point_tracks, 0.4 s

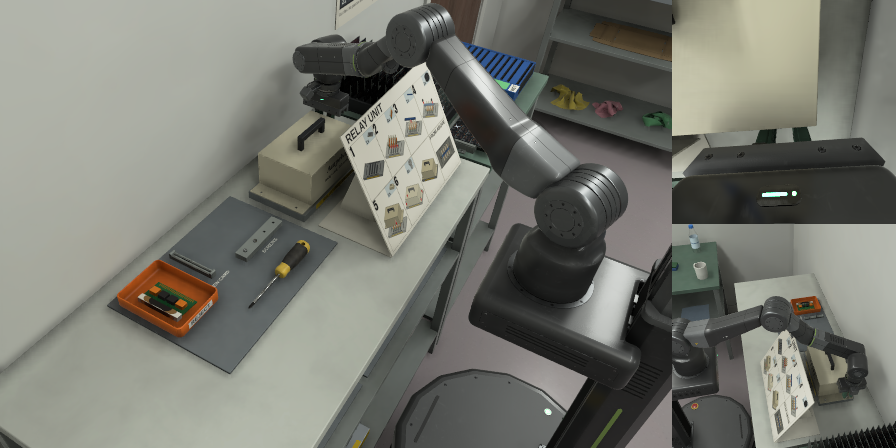R -33 -248 1585, -8 77 63, -86 -37 35, 19. Base. Camera 934, 5 -74 -68
0: (325.7, 89.9, 1.510)
1: (328.8, 133.2, 1.578)
2: (316.3, 128.5, 1.592)
base: (0.000, 0.000, 0.000)

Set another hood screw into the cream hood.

0: (326.3, 62.4, 1.453)
1: (329.2, 108.6, 1.522)
2: (316.5, 103.8, 1.536)
